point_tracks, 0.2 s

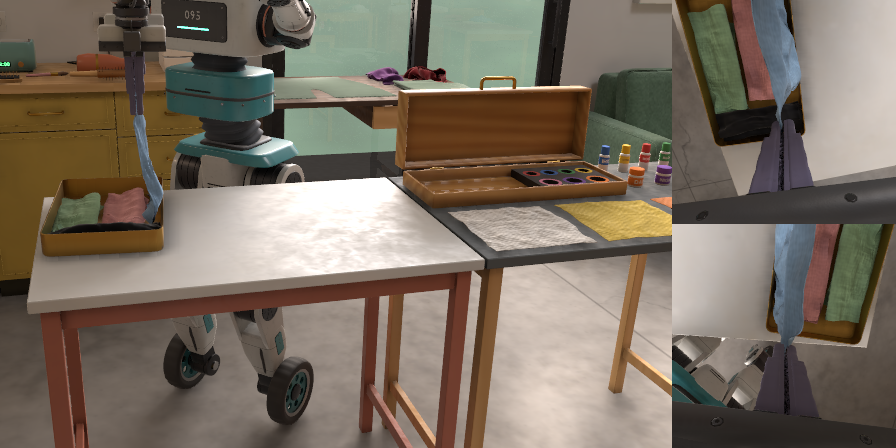R -461 -318 1804, -2 94 35, -98 5 -21, 2. L -410 -238 1591, -3 94 35, 98 -4 21, 2. Base. Camera 618, 3 -94 -35
0: (134.3, 34.1, 1.762)
1: (142.5, 86.6, 1.807)
2: (133.0, 86.7, 1.802)
10: (132.2, 48.1, 1.549)
11: (141.1, 107.3, 1.593)
12: (130.2, 107.4, 1.588)
base: (0.000, 0.000, 0.000)

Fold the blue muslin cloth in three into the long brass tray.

0: (129.8, 35.9, 1.761)
1: (137.7, 88.4, 1.805)
2: (128.9, 88.5, 1.801)
10: (127.7, 50.2, 1.548)
11: (136.8, 109.4, 1.592)
12: (125.3, 109.5, 1.587)
